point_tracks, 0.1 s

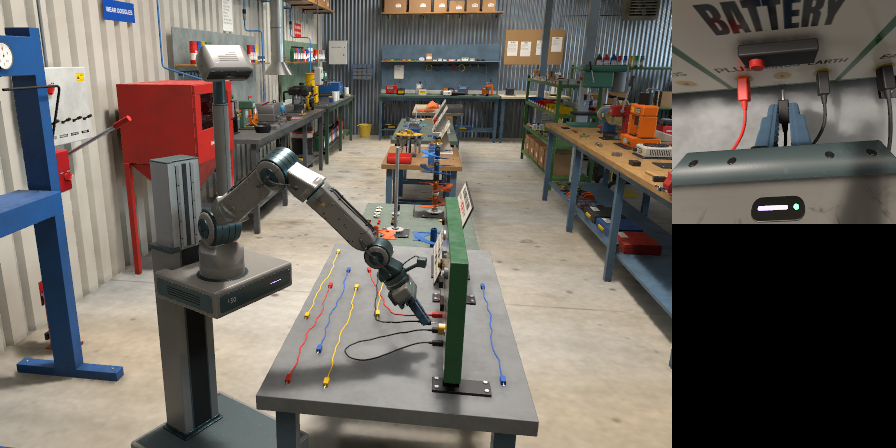R 242 260 1583, 57 81 13, -16 27 -95, 12. Base. Camera 773, 0 -96 -28
0: (399.0, 282.9, 1.567)
1: (423.4, 315.5, 1.598)
2: (423.2, 320.4, 1.568)
base: (0.000, 0.000, 0.000)

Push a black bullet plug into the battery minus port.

0: (399.6, 283.3, 1.567)
1: (424.4, 316.5, 1.592)
2: (424.3, 319.6, 1.573)
